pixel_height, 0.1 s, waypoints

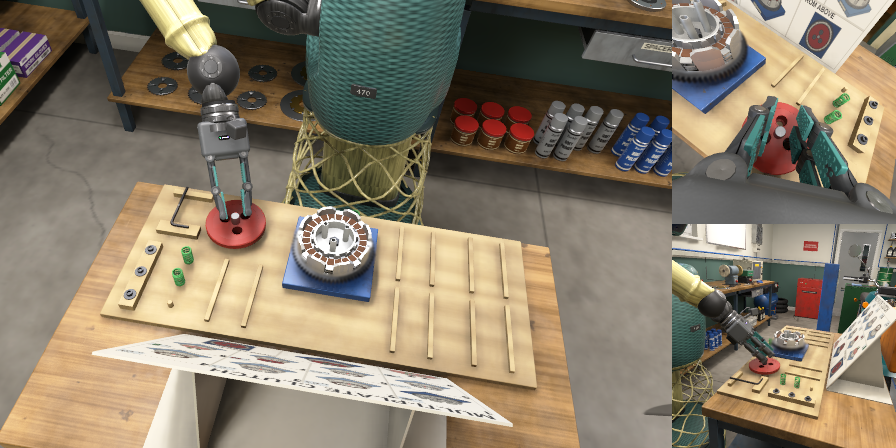R -127 676 572, 18 70 -70, -97 0 -25, 28. Camera 752, 6 78 63, 100 -8 0

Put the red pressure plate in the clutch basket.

R234212067500500500500
